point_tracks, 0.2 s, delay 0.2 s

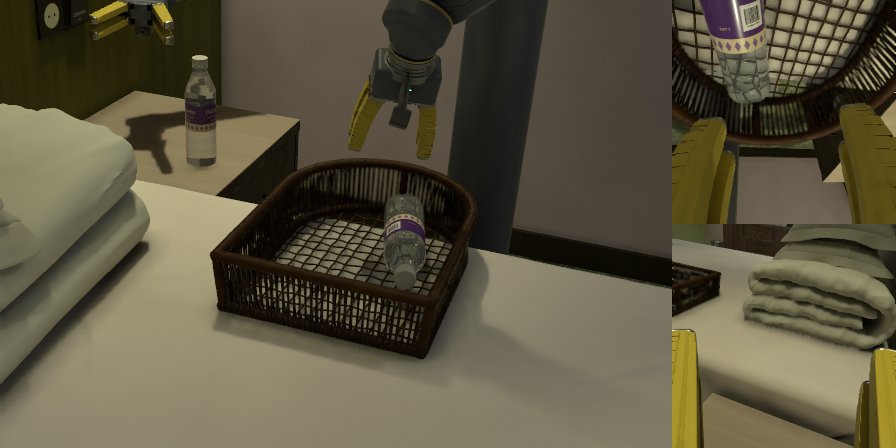R -389 -364 1723, -1 52 -85, -100 -6 -2, 110. L 79 -119 1346, -14 65 74, -99 -11 -8, 79. Camera 686, 5 -89 -46
0: (141.9, 10.2, 1.826)
1: (164.1, 32.8, 1.725)
2: (95.1, 28.1, 1.721)
10: (403.7, 80.0, 1.256)
11: (355.0, 138.5, 1.342)
12: (421.0, 146.6, 1.350)

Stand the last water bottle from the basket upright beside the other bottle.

0: (141.9, 10.2, 1.825)
1: (164.0, 32.9, 1.724)
2: (95.0, 28.1, 1.721)
10: (424.9, 117.3, 1.237)
11: (376.4, 174.4, 1.325)
12: (443.1, 184.5, 1.326)
